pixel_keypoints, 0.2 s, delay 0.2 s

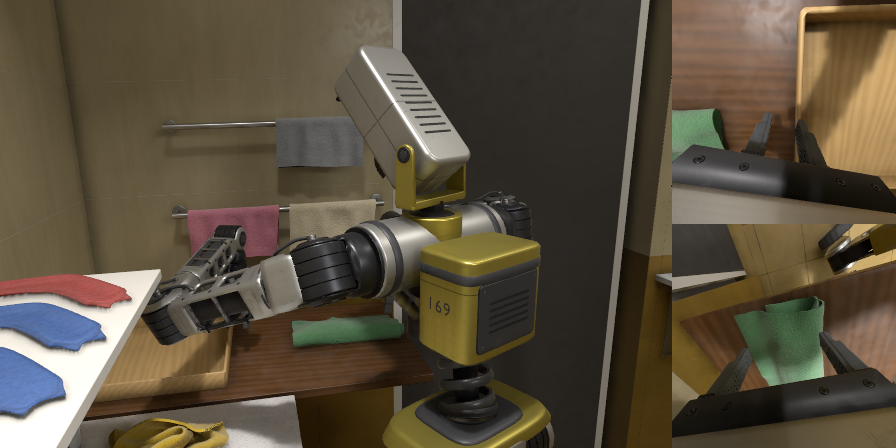R 124 203 1266, -11 97 24, 14 25 -96, 94. L -237 236 1142, 3 97 23, -100 1 10, 33. Base. Camera 571, -3 -97 -23

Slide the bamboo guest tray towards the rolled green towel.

R554550497542602499553630488 L387585487380658481403655491 B500500500
